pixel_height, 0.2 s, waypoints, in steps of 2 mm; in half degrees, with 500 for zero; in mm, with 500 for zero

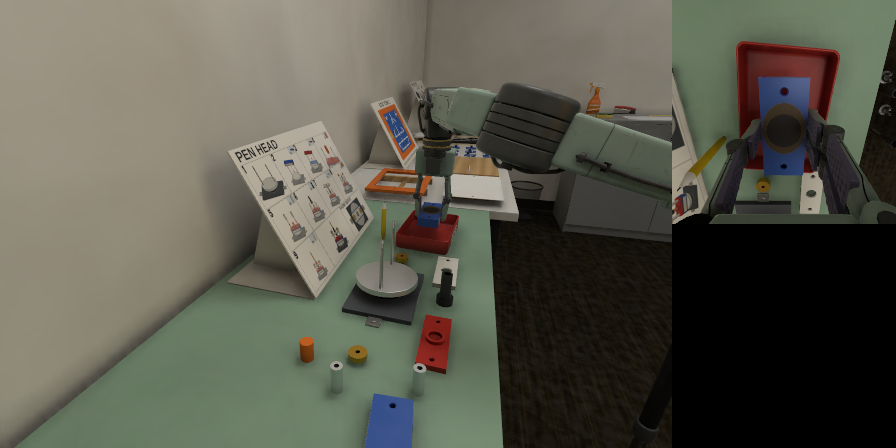R 224 313 840, 0 100 0, 94 0 -34, 47. Camera 1186, -1 38 92, 100 2 0

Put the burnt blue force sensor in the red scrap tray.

R428226413499499500490
